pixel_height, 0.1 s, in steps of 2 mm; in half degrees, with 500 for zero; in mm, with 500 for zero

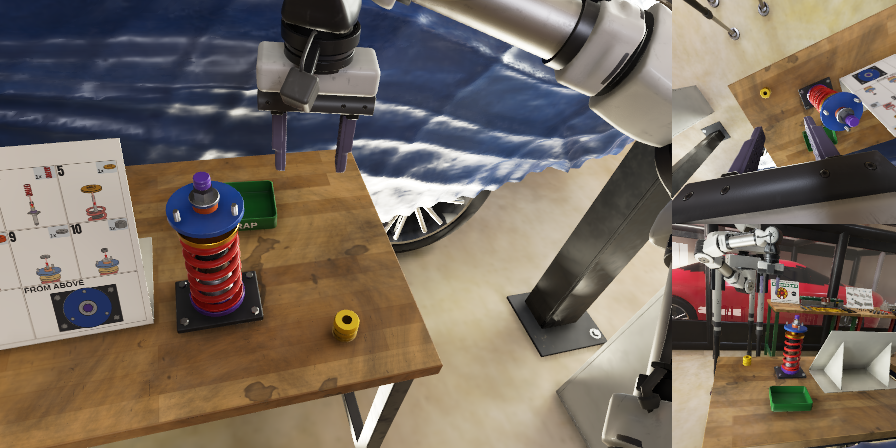R 6 331 410, 0 100 0, -100 0 -7, 55. Camera 1446, 7 73 68, 99 -10 0

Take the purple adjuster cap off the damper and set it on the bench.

R261150554501506501491
